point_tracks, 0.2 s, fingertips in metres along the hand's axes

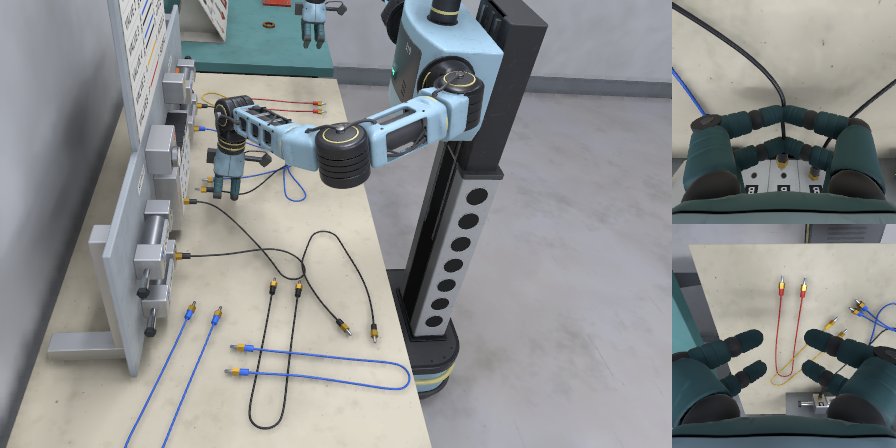R -72 -513 1590, -10 76 65, 12 65 -75, 35, tips 19 -26 110, 19 26 110, -19 26 110, -19 -26 110. L -258 -65 1273, -22 75 62, 12 65 -75, 0, tips 19 4 110, 19 -7 110, -19 -5 109, -19 5 109. Base. Camera 842, 11 -75 -65
0: (313.4, 4.0, 1.513)
1: (309.4, 42.1, 1.611)
2: (311.0, 50.0, 1.570)
3 thumb: (0.019, -0.026, 0.110)
4 index: (0.019, 0.026, 0.110)
5 middle: (-0.019, 0.026, 0.110)
6 ring: (-0.019, -0.026, 0.110)
10: (229.3, 152.2, 1.199)
11: (223.8, 197.7, 1.266)
12: (224.0, 192.4, 1.281)
13 thumb: (0.019, 0.004, 0.110)
14 index: (0.019, -0.007, 0.110)
15 middle: (-0.019, -0.005, 0.109)
16 ring: (-0.019, 0.005, 0.109)
base: (0.000, 0.000, 0.000)

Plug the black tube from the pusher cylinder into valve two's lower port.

0: (313.5, 4.1, 1.513)
1: (309.4, 42.1, 1.611)
2: (311.1, 50.0, 1.569)
4 index: (0.019, 0.027, 0.110)
10: (227.5, 152.9, 1.197)
11: (222.0, 198.5, 1.264)
12: (222.4, 193.1, 1.279)
13 thumb: (0.019, -0.011, 0.094)
14 index: (0.019, 0.016, 0.086)
15 middle: (-0.019, 0.015, 0.086)
16 ring: (-0.019, -0.015, 0.087)
